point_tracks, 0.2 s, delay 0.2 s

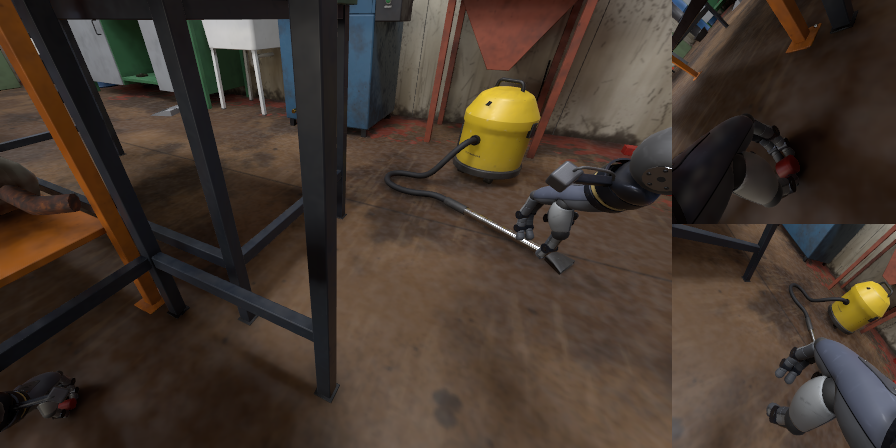R 344 31 509, 0 81 58, -4 -58 81, 32, tips 15 23 124, 24 71 126, 6 71 125, -10 41 66, -22 40 59. L -616 413 670, -2 80 60, 37 56 -74, 19, tips 15 -30 124, 24 -64 125, 6 -64 125, -10 -41 57, -22 -41 52. Base. Head 0 35. Camera 739, 0 -82 -57
0: (564.7, 178.5, 0.439)
1: (542.4, 250.9, 0.488)
2: (524.5, 231.8, 0.530)
3: (0.015, 0.023, 0.124)
4: (0.024, 0.071, 0.126)
5: (0.006, 0.071, 0.125)
6: (-0.010, 0.041, 0.066)
7: (-0.022, 0.040, 0.059)
10: (34.1, 378.4, 0.598)
11: (62.6, 412.5, 0.656)
12: (67.9, 395.3, 0.684)
13: (0.015, -0.030, 0.124)
14: (0.024, -0.064, 0.125)
15: (0.006, -0.064, 0.125)
16: (-0.010, -0.041, 0.057)
17: (-0.022, -0.041, 0.052)
base: (0.000, 0.000, 0.000)
head: (-0.001, 0.612)

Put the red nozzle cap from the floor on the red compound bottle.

0: (564.7, 178.6, 0.439)
1: (542.4, 250.9, 0.488)
2: (524.5, 231.8, 0.530)
3: (0.016, 0.024, 0.124)
4: (0.024, 0.071, 0.125)
10: (29.1, 373.4, 0.581)
11: (60.4, 405.4, 0.644)
12: (63.8, 394.6, 0.662)
13: (0.015, -0.038, 0.122)
14: (0.023, -0.059, 0.124)
15: (0.006, -0.061, 0.124)
16: (-0.011, -0.042, 0.057)
17: (-0.022, -0.042, 0.051)
head: (0.002, 0.613)
